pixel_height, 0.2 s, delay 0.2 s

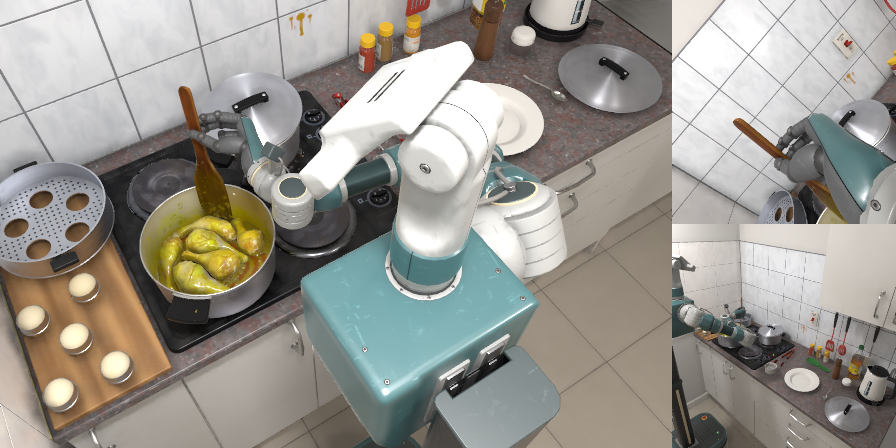R -244 773 739, -98 1 21, 21 -7 98, 2, tips 14 38 124, 23 57 125, 1 54 124, -10 43 56, -22 42 51. Base. Camera 1084, 0 82 57, 100 1 0

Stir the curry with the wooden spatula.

R198128309501501500498t502529486i498487495m504488493r500500500l500500500 B500500500
